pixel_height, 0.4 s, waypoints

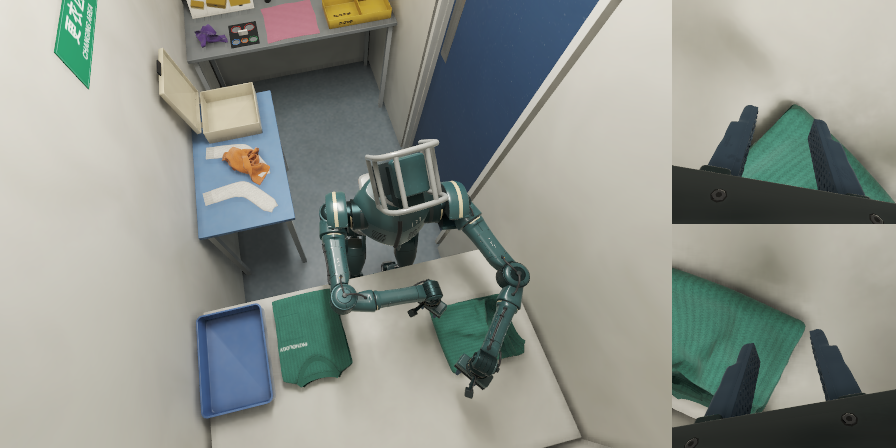R 321 1338 206, 16 97 -15, -72 22 66, 44. L 424 1342 -29, -1 98 -22, -73 15 67, 44. Base. Camera 1505, -3 92 40, 100 3 0

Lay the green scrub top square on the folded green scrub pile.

R427309153515547489500 L465373153507547482500 B500500500
